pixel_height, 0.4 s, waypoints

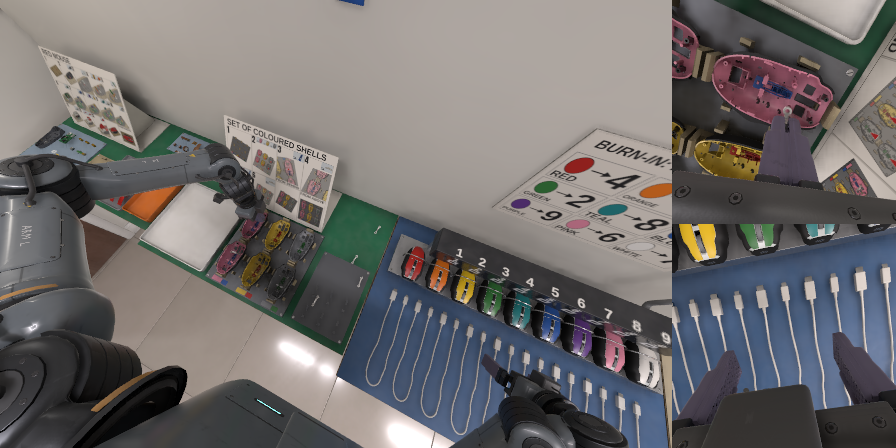R 422 647 -107, 14 94 31, 91 0 -42, 94. L -276 728 350, 0 100 -1, 22 1 98, 2. Base. Head 25 66. Camera 794, 0 91 41, 100 0 0

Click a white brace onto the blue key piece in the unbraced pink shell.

R508371147500500500500 L255217053501501500498 B500500500 E499500
